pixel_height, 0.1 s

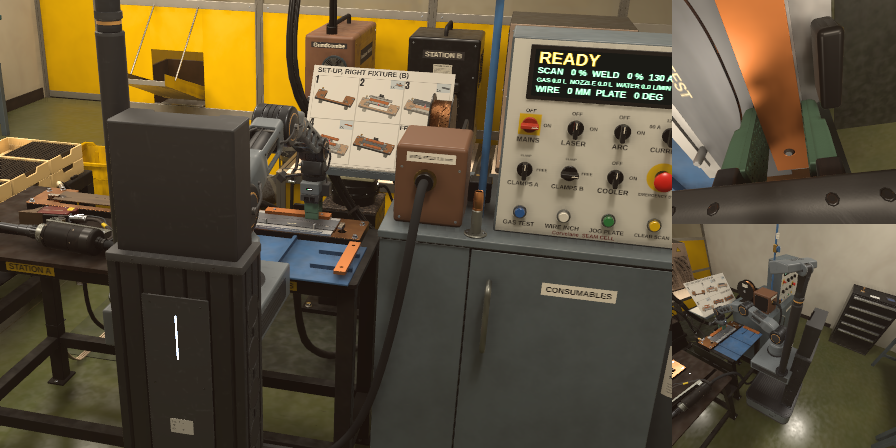R -46 824 2127, 1 100 0, 23 0 97, 30. Base. Camera 870, 1 37 93, 100 -2 0

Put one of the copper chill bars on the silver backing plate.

R313212046501500501482 B500500500
